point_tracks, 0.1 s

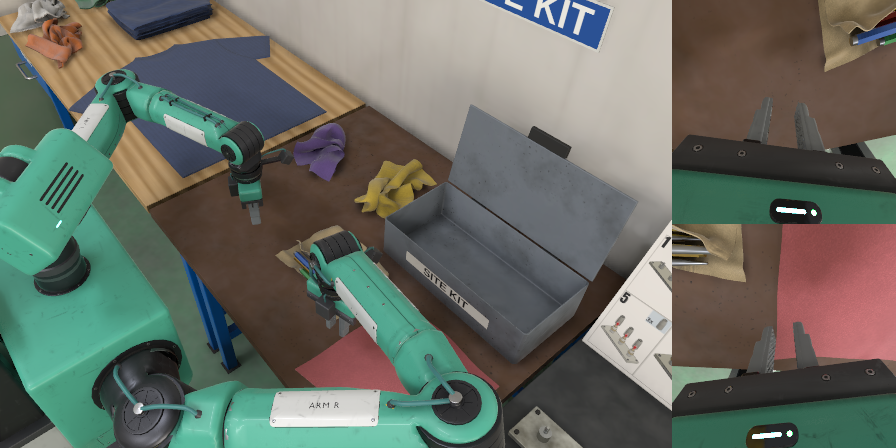R 3 200 1112, 1 70 71, 78 44 -44, 22. L -188 -24 1317, 3 69 72, 18 71 -68, 27. Base. Camera 1012, -2 -70 -71
0: (336.0, 286.6, 1.026)
1: (328.3, 319.2, 1.121)
2: (345.0, 330.1, 1.102)
10: (247.0, 174.2, 1.230)
11: (255.2, 220.0, 1.301)
12: (253.5, 206.1, 1.333)
base: (0.000, 0.000, 0.000)

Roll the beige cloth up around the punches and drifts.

0: (336.6, 279.3, 1.047)
1: (331.3, 313.1, 1.139)
2: (342.8, 321.4, 1.125)
10: (253.7, 181.6, 1.227)
11: (261.8, 224.3, 1.304)
12: (259.2, 215.6, 1.324)
